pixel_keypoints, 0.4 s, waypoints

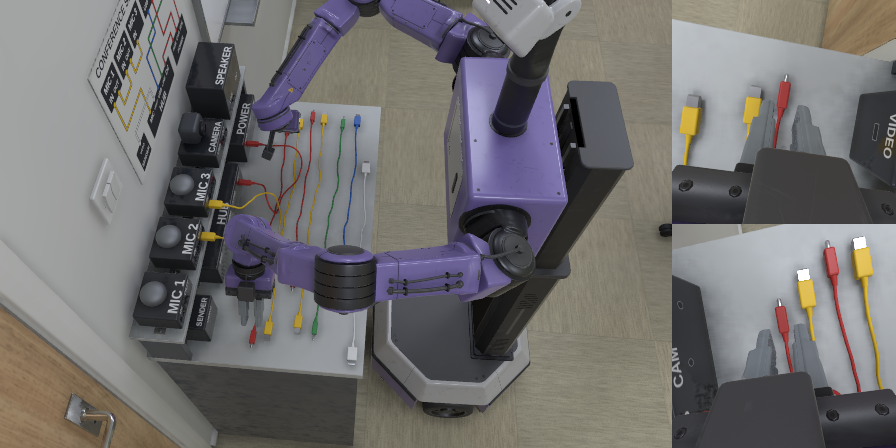R -131 -250 1562, 6 1 100, 100 8 -6, 20. L -181 202 1297, -4 87 50, -100 -8 6, 20. Base. Camera 1271, -1 -51 -86

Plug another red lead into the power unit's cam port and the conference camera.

R443347527442358525456359525 L414594517407660516425662516 B500500500
